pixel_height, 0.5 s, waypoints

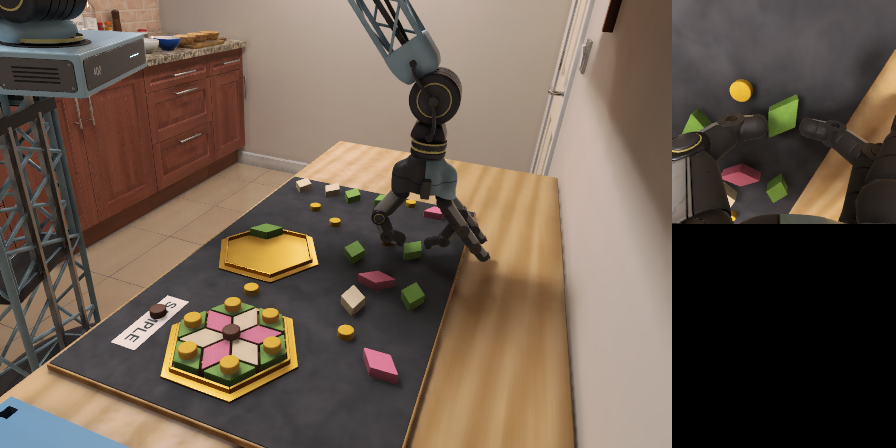R 172 443 795, 0 100 -1, 99 0 -12, 33, tips 0 -30 158, 30 125 157, 0 27 160, -30 121 160. Camera 478, 2 46 89, 100 -5 0

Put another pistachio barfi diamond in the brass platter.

R413247027500500500493t500502500i500498502m500495500r500503498
